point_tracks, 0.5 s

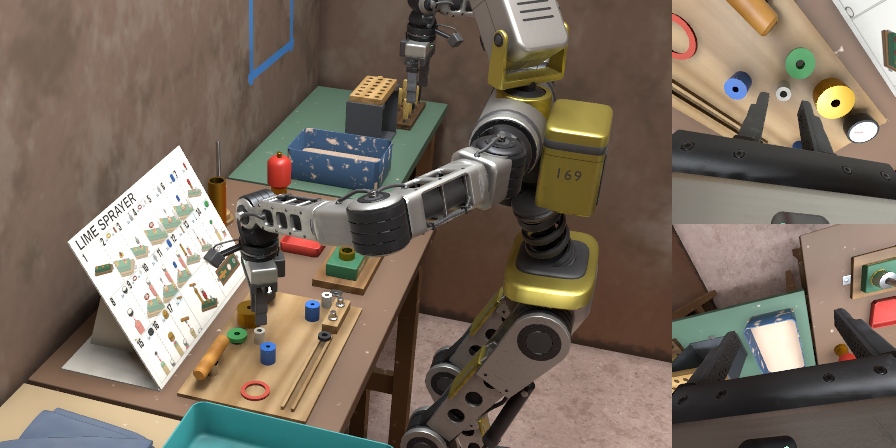R 188 -311 2175, -4 88 47, -30 44 -85, 110. L -140 159 1705, -4 88 47, -25 -47 85, 35. Base. Camera 1021, 4 -88 -47
0: (420.4, 37.5, 2.119)
1: (422.6, 79.4, 2.230)
2: (409.7, 97.3, 2.120)
10: (257.7, 253.3, 1.648)
11: (255.1, 302.6, 1.728)
12: (260.4, 319.1, 1.681)
base: (0.000, 0.000, 0.000)

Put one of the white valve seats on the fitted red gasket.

0: (420.3, 37.5, 2.119)
1: (422.5, 79.5, 2.230)
2: (409.6, 97.4, 2.120)
10: (258.2, 271.1, 1.666)
11: (255.6, 319.1, 1.746)
12: (260.9, 335.9, 1.699)
